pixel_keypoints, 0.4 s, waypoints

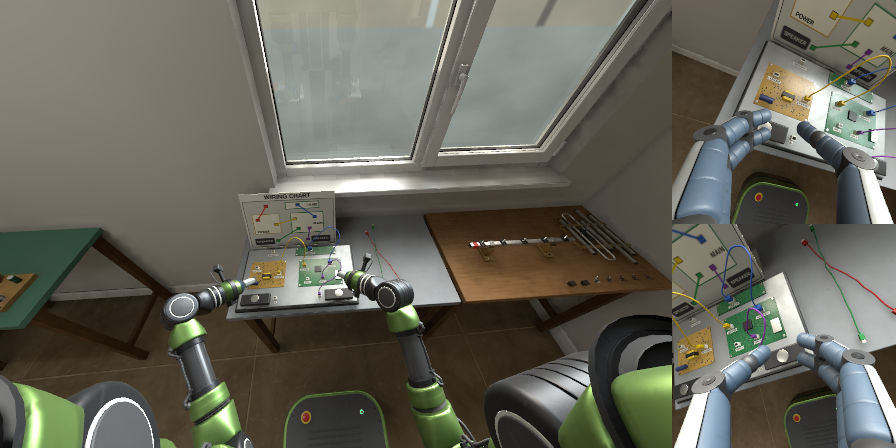R 59 181 780, -9 10 99, 96 26 6, 28, tips 0 -23 145, 12 22 147, -12 22 147. L -317 205 775, 1 7 100, 93 -36 2, 28, tips 0 23 145, 12 -22 147, -12 -22 147. Base. Camera 1668, 0 -67 -74

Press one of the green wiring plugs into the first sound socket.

R529588499516576500526580500t500500500i500501500m500500500 L391599500t500500500i500500500m500500500 B500500500
